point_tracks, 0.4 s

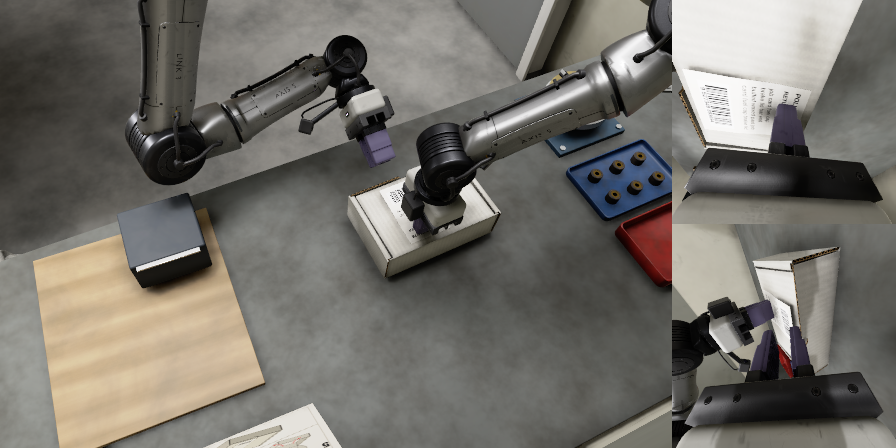R 76 -116 966, 37 93 0, -22 9 97, 17. L 148 -2 930, -2 52 85, 43 77 -46, 0. Base. Camera 866, 2 -52 -85
0: (353.3, 90.4, 0.966)
1: (382.7, 153.2, 0.948)
2: (376.2, 157.6, 0.985)
10: (437.8, 179.3, 0.828)
11: (428.0, 226.7, 0.925)
12: (421.8, 217.3, 0.935)
base: (0.000, 0.000, 0.000)

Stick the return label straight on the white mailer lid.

0: (297.1, 87.7, 0.947)
1: (329.9, 147.5, 0.901)
2: (318.5, 159.7, 0.993)
10: (426.0, 160.4, 0.840)
11: (417.5, 209.1, 0.938)
12: (411.4, 199.8, 0.947)
